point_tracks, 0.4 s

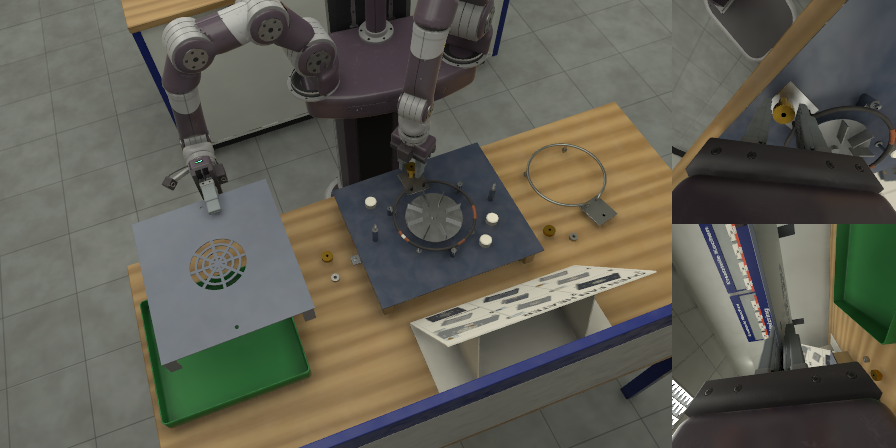R -266 -30 1272, 33 77 -55, 9 55 83, 8. L 186 -140 1425, 8 50 86, 81 48 -35, 35. Base. Camera 1277, -7 -51 -86
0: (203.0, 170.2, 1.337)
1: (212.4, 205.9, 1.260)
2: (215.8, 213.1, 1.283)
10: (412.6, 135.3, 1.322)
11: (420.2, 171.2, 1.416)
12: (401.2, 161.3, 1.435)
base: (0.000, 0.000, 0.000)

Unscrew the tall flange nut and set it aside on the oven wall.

0: (203.3, 170.5, 1.338)
1: (212.9, 206.3, 1.262)
2: (215.3, 211.7, 1.278)
10: (413.0, 135.3, 1.321)
11: (411.5, 175.2, 1.411)
12: (410.2, 157.0, 1.439)
